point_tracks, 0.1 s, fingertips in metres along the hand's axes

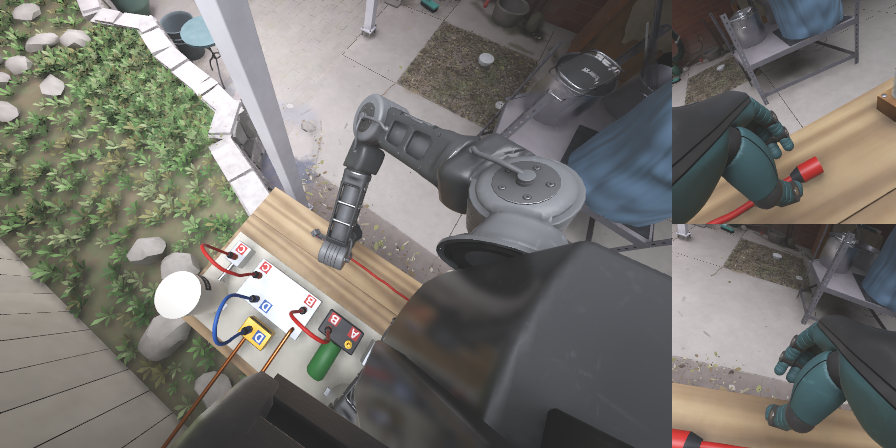R 30 35 845, -18 13 98, 76 -61 22, 34, tips 15 22 124, 24 71 125, 6 71 125, -10 40 66. L 300 303 762, 19 44 88, -66 72 -22, 35, tips 15 -22 124, 24 -71 125, 6 -71 125, -10 -40 66. Base. Camera 901, 0 -31 -95
0: (350.7, 229.2, 0.728)
1: (337.5, 236.8, 0.839)
2: (348.3, 228.0, 0.851)
3 thumb: (0.015, 0.022, 0.124)
4 index: (0.024, 0.071, 0.125)
5 middle: (0.006, 0.071, 0.125)
6 ring: (-0.010, 0.040, 0.066)
10: (429.2, 308.4, 0.657)
11: (418.4, 318.6, 0.756)
12: (427.6, 305.7, 0.768)
13 thumb: (0.015, -0.022, 0.124)
14 index: (0.024, -0.071, 0.125)
15 middle: (0.006, -0.071, 0.125)
16 ring: (-0.010, -0.040, 0.066)
base: (0.000, 0.000, 0.000)

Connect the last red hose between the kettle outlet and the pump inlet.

0: (353.8, 232.3, 0.737)
1: (338.3, 237.2, 0.848)
2: (348.3, 227.7, 0.859)
10: (425.9, 302.6, 0.671)
11: (418.8, 317.9, 0.761)
12: (428.7, 305.7, 0.773)
13 thumb: (0.015, -0.021, 0.124)
15 middle: (0.005, -0.071, 0.125)
16 ring: (-0.010, -0.040, 0.065)
